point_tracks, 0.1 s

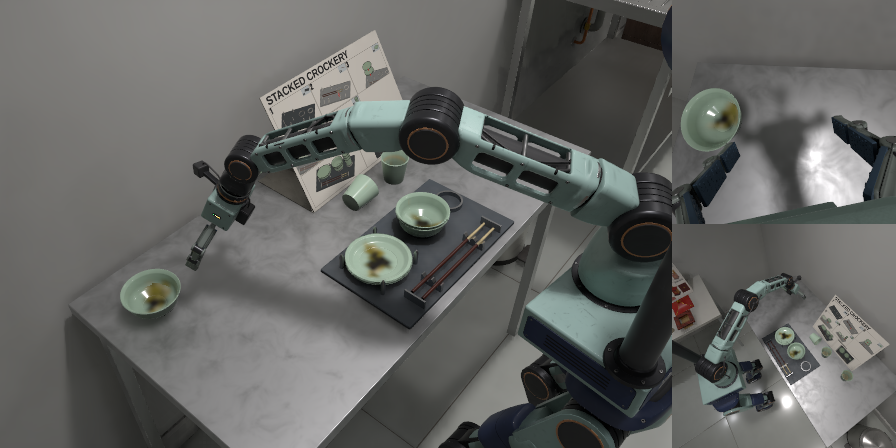R -269 38 1355, -39 55 73, 35 -65 68, 137. Base. Camera 1041, -2 -73 -69
0: (223.1, 208.9, 1.267)
1: (189.6, 267.0, 1.302)
2: (225.4, 217.2, 1.408)
base: (0.000, 0.000, 0.000)

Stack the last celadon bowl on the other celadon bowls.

0: (223.4, 208.6, 1.268)
1: (189.8, 266.8, 1.303)
2: (225.7, 217.0, 1.409)
base: (0.000, 0.033, 0.000)
